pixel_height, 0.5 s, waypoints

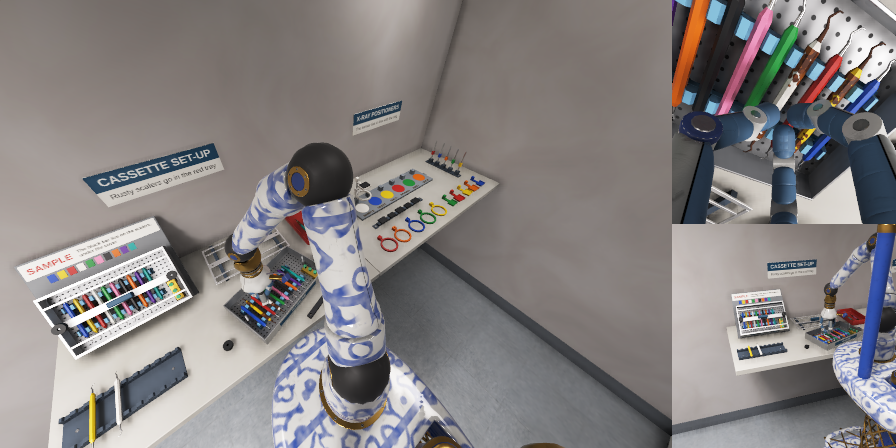R -232 676 350, 0 100 0, -55 0 -83, 7, tips 0 -12 145, 10 6 144, -10 6 144. Base. Camera 733, 0 71 71, 100 0 0

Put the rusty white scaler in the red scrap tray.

R264296044500500500506t500497501i502502502m497502502 B500500500
